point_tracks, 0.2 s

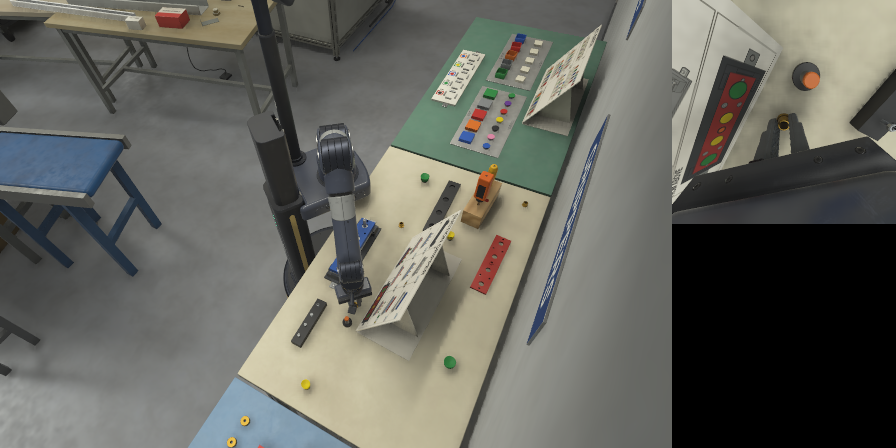R 63 267 1456, 9 58 81, -96 27 -8, 16. Base. Camera 1356, -9 -59 -81
0: (351.8, 286.1, 1.360)
1: (359.0, 301.3, 1.458)
2: (348.8, 304.2, 1.455)
base: (0.000, 0.000, 0.000)

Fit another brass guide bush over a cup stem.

0: (351.5, 283.7, 1.349)
1: (356.5, 299.7, 1.446)
2: (350.8, 301.5, 1.445)
